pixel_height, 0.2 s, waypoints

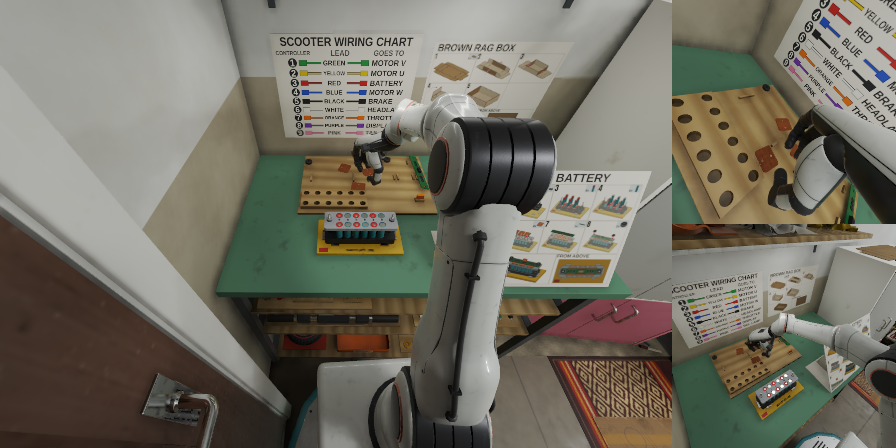R 101 577 729, -1 100 -1, -44 0 90, 24, tips 23 35 154, 24 99 157, 9 62 105, -14 57 94, -30 55 84. Base. Camera 635, 0 75 66, 100 0 0

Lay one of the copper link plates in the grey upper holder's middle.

R365170044503504500501t500500500m500500500r500500500l500500500 B500500500
